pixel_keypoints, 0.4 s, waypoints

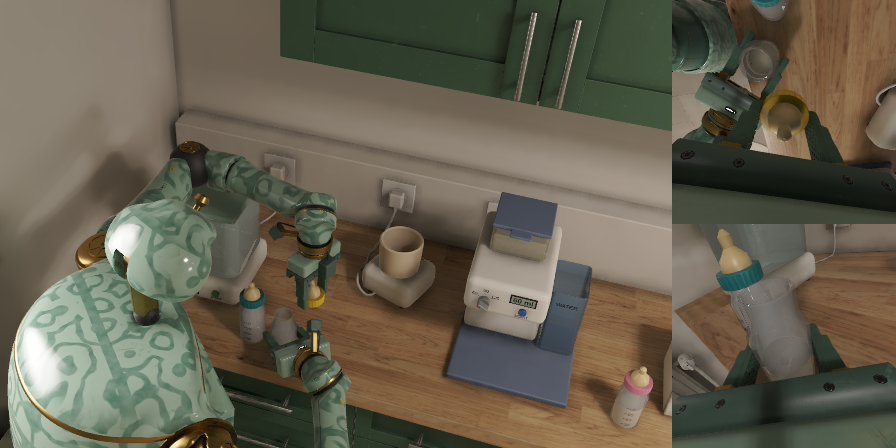R -116 230 1775, -47 -36 81, 88 -26 40, 54. L -48 144 1707, -5 78 62, 64 -45 62, 51. Camera 2249, 4 -78 -62

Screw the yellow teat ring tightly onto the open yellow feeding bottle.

R470702500431668501458654499 L449551503458605502438628505
